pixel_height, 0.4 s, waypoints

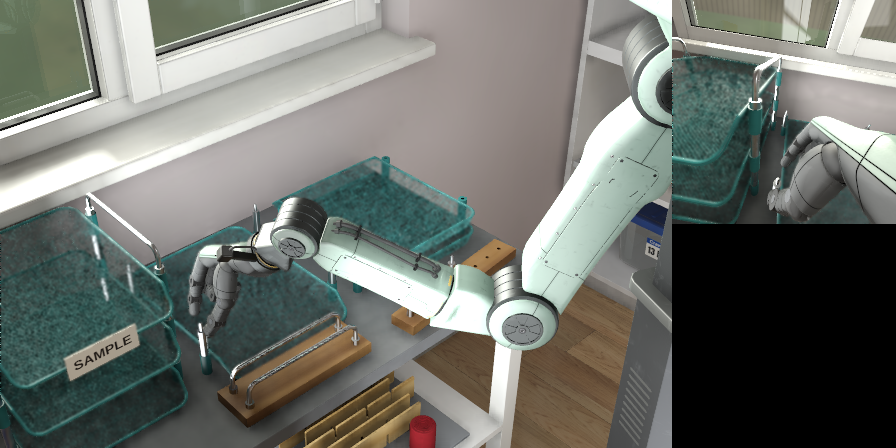R -235 916 1108, -38 90 -22, -50 0 87, 23, tips 19 26 149, 20 85 150, 8 53 85, -13 49 79. Base. Camera 1032, -1 56 83, 100 3 0

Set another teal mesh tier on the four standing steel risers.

R203312121500499500500t500500500i500501500m500500504r500500500 B500500500
